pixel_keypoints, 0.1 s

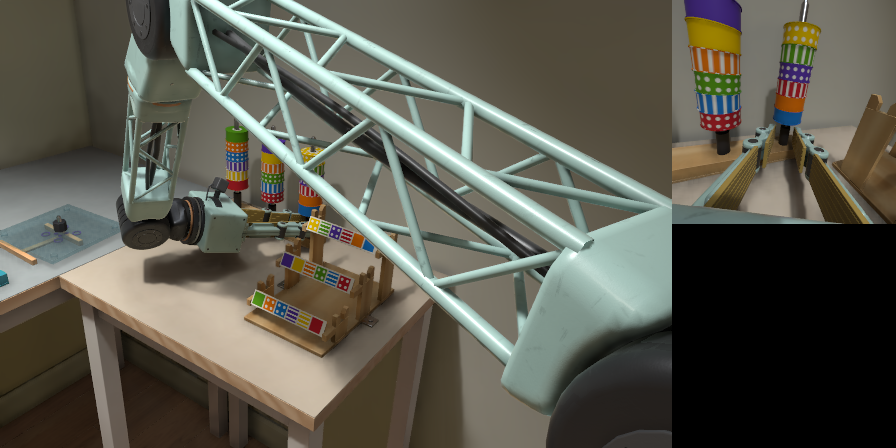R -73 2 1221, 80 3 59, 53 41 -74, 34. Base. Camera 596, 7 -89 -44

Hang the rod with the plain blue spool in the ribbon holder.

R417497501460492501472508501 B500500500
